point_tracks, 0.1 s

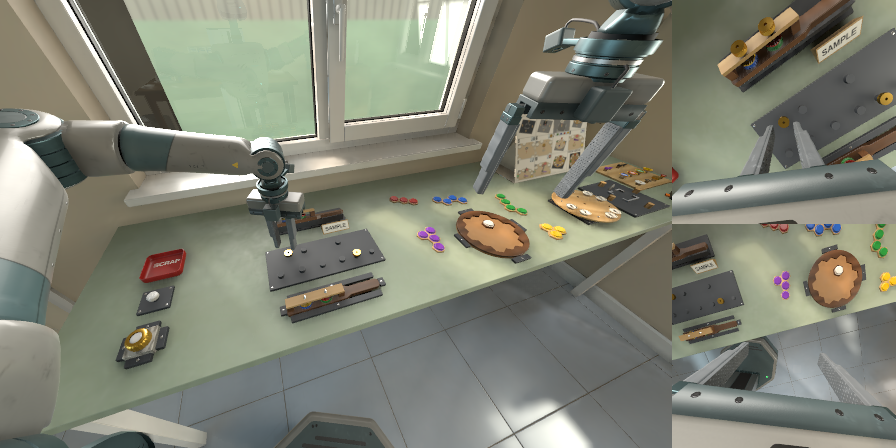R 325 -64 394, 0 74 67, 100 6 -7, 128. L -144 55 645, 0 74 67, 99 9 -10, 35. Camera 540, 0 -74 -68
0: (569.1, 112.7, 0.313)
1: (477.1, 184.0, 0.399)
2: (566.4, 188.3, 0.389)
10: (277.3, 209.5, 0.564)
11: (294.1, 243.2, 0.642)
12: (275.3, 241.3, 0.648)

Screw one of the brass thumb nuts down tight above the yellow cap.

0: (569.3, 112.7, 0.313)
1: (477.2, 184.0, 0.399)
2: (566.5, 188.3, 0.389)
10: (277.0, 209.4, 0.566)
11: (293.6, 242.8, 0.644)
12: (274.9, 241.0, 0.649)
